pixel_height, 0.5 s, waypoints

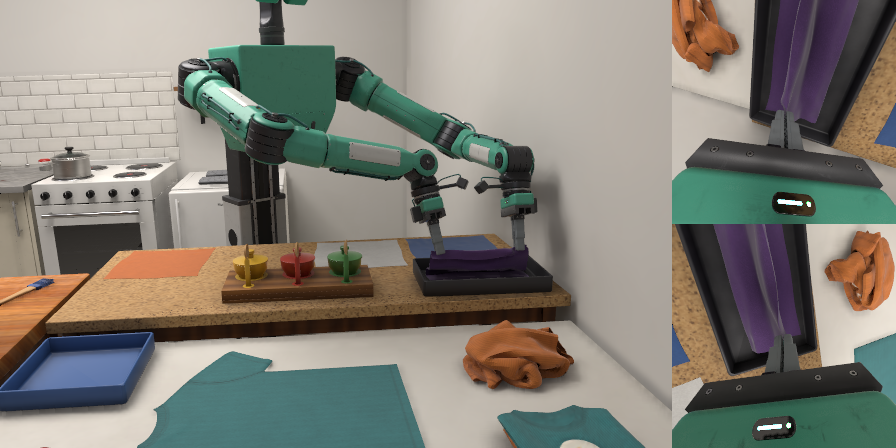R 236 414 1343, 19 93 -31, 3 -33 -94, 2. L 430 412 1354, 0 95 -32, -3 32 95, 2. Base. Camera 503, -1 25 97, 100 3 0

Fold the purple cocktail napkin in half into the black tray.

R440265055496500500499 L520261055496500500498 B500500500
